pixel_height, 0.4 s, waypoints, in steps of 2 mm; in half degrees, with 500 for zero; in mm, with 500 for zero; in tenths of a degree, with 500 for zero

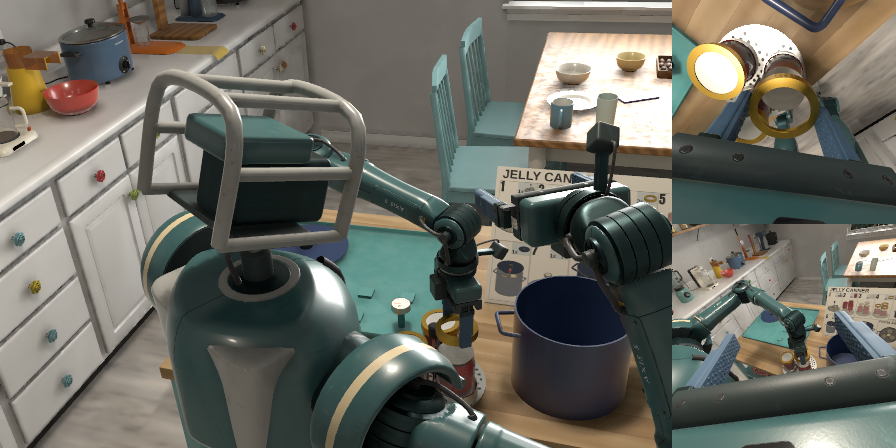R 197 423 767, -19 24 95, 98 -1 20, 110. L 152 838 1042, 0 100 1, 21 1 -98, 73. Base. Camera 1876, -4 51 86, 100 8 0

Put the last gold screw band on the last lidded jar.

R531190727 L455330513500500500488
